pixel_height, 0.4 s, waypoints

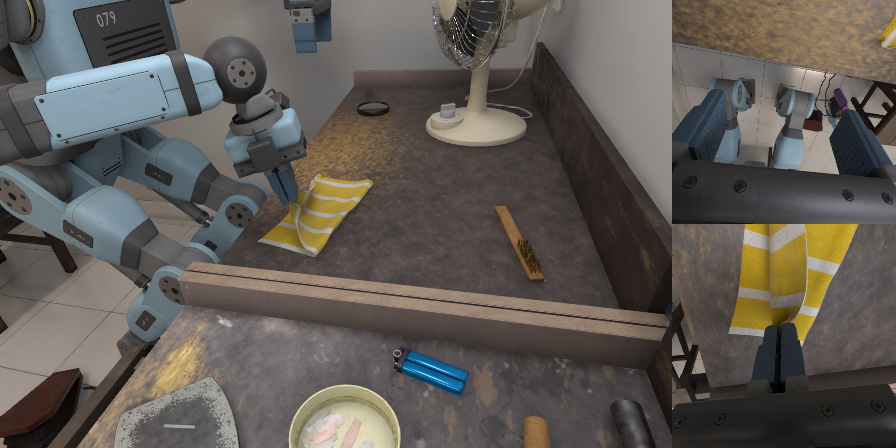R -90 282 527, 24 97 1, 97 -24 5, 2. L -53 145 875, 0 100 0, -25 0 -97, 94. Camera 357, -4 55 84, 100 8 0

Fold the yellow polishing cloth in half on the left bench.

R274214040501500488498 L313039211
